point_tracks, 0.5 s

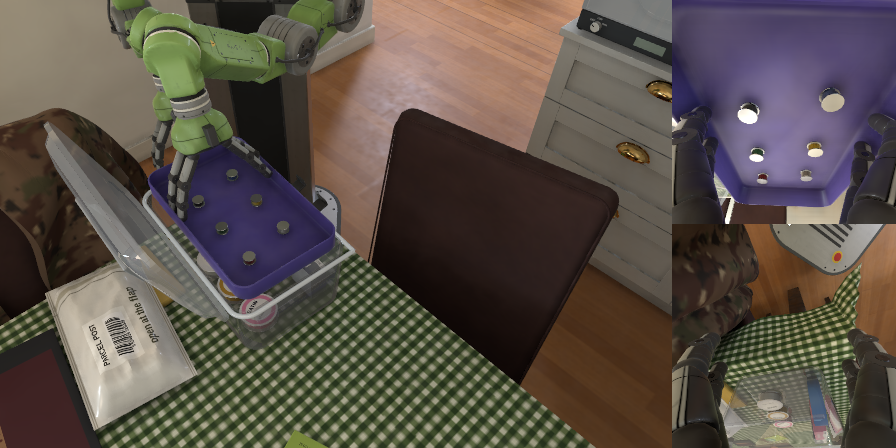R -304 -148 1162, 12 82 57, 89 -34 30, 126, tips 18 -74 147, 18 74 147, -18 74 147, -18 -74 147. L -200 -57 950, 16 81 56, 78 -45 43, 126, tips 18 88 135, 18 -81 143, -18 -81 143, -18 87 141. Camera 846, 0 -67 -75
0: (175.3, 99.7, 1.094)
1: (157.4, 163.7, 1.140)
2: (224.3, 142.9, 1.184)
3: (0.018, -0.074, 0.147)
4: (0.018, 0.074, 0.147)
5: (-0.018, 0.074, 0.147)
6: (-0.018, -0.074, 0.147)
10: (198.5, 127.3, 0.883)
11: (254.8, 172.9, 0.982)
12: (181.4, 209.0, 0.919)
13: (0.018, 0.088, 0.135)
14: (0.018, -0.081, 0.143)
15: (-0.018, -0.081, 0.143)
16: (-0.018, 0.087, 0.141)

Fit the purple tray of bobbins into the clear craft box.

0: (175.4, 99.6, 1.094)
1: (157.4, 163.6, 1.140)
2: (224.3, 142.8, 1.184)
10: (200.6, 136.2, 0.902)
11: (255.7, 180.4, 1.000)
12: (183.6, 216.1, 0.936)
13: (0.020, 0.125, 0.098)
14: (0.018, -0.128, 0.091)
15: (-0.018, -0.128, 0.091)
16: (-0.018, 0.113, 0.113)
